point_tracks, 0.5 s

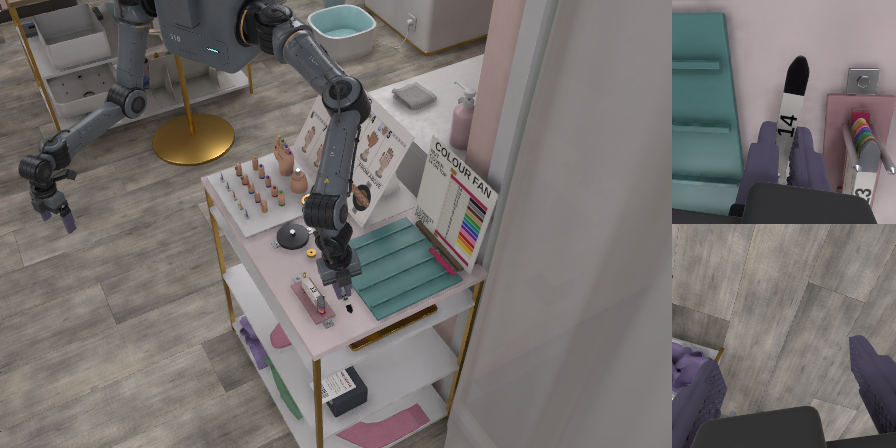R -835 -7 1971, 0 70 71, -86 -36 36, 94. L 17 164 1603, 10 66 75, -95 29 -13, 13. Base. Camera 2097, 0 -70 -71
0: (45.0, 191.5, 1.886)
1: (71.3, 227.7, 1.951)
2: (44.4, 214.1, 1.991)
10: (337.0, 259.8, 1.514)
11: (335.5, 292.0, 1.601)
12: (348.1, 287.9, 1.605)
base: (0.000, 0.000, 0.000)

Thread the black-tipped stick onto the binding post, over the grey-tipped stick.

0: (45.0, 191.5, 1.886)
1: (71.3, 227.6, 1.951)
2: (44.3, 214.1, 1.991)
10: (313.8, 240.2, 1.513)
11: (311.7, 275.2, 1.595)
12: (319.0, 272.1, 1.602)
